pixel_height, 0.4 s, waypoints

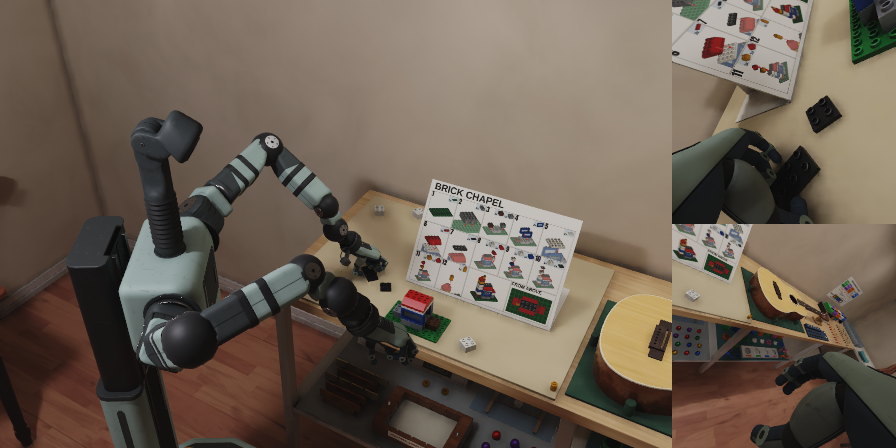R 81 1001 960, 0 100 -1, 100 1 9, 45, tips 12 10 104, 19 68 105, 5 68 105, -8 34 55. L 71 1325 1606, 0 100 0, -96 0 -28, 27, tips 13 -12 91, 13 -67 91, 5 -37 63, -8 -34 56. Base. Camera 1335, -1 58 81, 100 2 0

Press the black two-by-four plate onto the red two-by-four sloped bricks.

R388358333500500500501t500500500i500501500m500501500r500500499 L369273010500500500491t501494500i501507500m500501499r500501499 B500500500
